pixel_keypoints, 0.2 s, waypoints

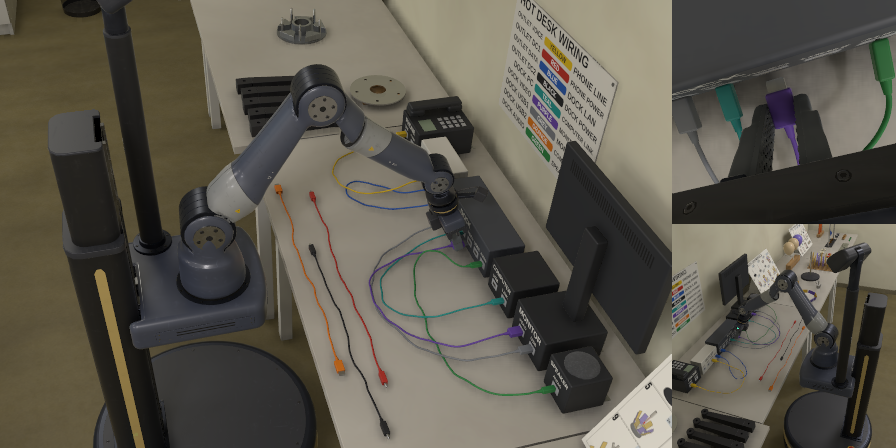R 280 41 1874, 30 67 68, 26 63 -73, 19. Base. Camera 1280, 2 -76 -65

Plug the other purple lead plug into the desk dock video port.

R609472501618520497621529504 B500500500
